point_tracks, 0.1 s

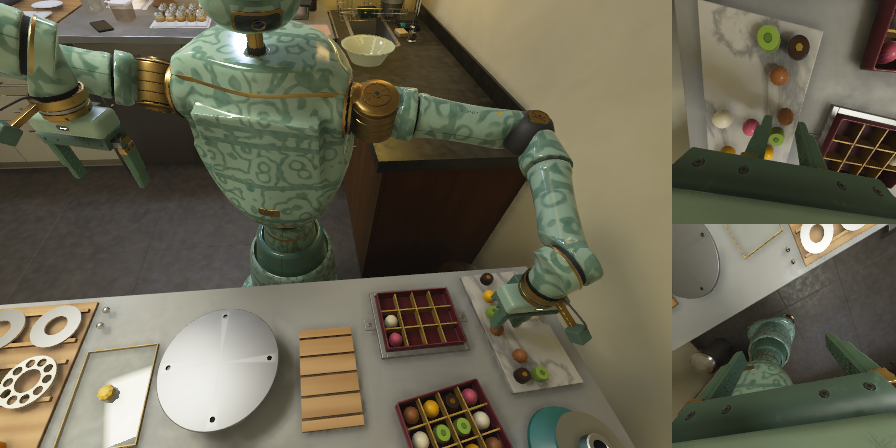R -397 -87 552, -4 66 75, -99 -14 7, 110. L 350 202 647, -5 66 75, -99 5 -11, 33. Base. Camera 659, 4 -66 -75
0: (67.9, 110.2, 0.461)
1: (144.0, 178.4, 0.547)
2: (74.9, 168.8, 0.556)
10: (535.5, 292.4, 0.557)
11: (492.6, 322.1, 0.645)
12: (516.8, 319.9, 0.650)
base: (0.000, 0.000, 0.000)

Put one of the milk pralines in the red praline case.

0: (67.9, 110.2, 0.461)
1: (143.9, 178.3, 0.547)
2: (74.8, 168.8, 0.557)
10: (534.1, 293.7, 0.560)
11: (491.8, 323.2, 0.648)
12: (515.9, 321.0, 0.653)
